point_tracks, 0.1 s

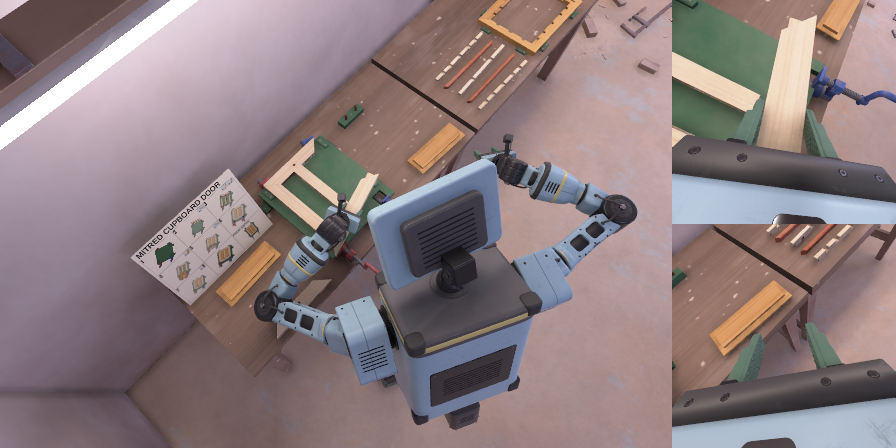R 533 -257 1541, -11 -43 89, 98 -18 3, 54. L 57 -49 1494, 35 -33 88, 89 41 -20, 48. Base. Camera 2360, -3 -37 -93
0: (499.4, 161.3, 1.433)
1: (474.2, 152.9, 1.539)
2: (494.2, 149.3, 1.542)
10: (339.7, 220.1, 1.389)
11: (360.2, 212.8, 1.487)
12: (342.7, 204.9, 1.501)
base: (0.000, 0.000, 0.000)

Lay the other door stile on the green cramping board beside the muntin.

0: (499.5, 161.3, 1.433)
1: (474.3, 152.9, 1.539)
2: (494.2, 149.2, 1.542)
10: (345.0, 210.9, 1.399)
11: (358.3, 199.9, 1.504)
12: (342.6, 197.1, 1.511)
